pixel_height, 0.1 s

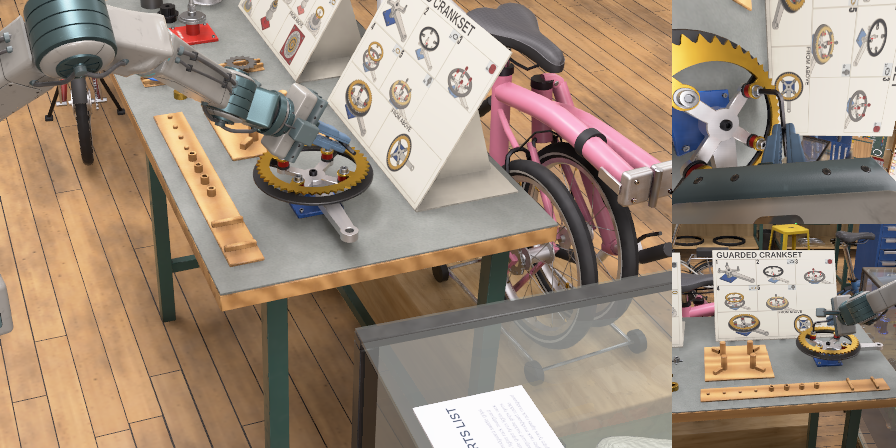R 16 869 1589, 75 55 38, 48 -84 26, 6. Base. Camera 985, 1 54 84, 100 -1 0

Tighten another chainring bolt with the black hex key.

R336142114500507500494 B500500500
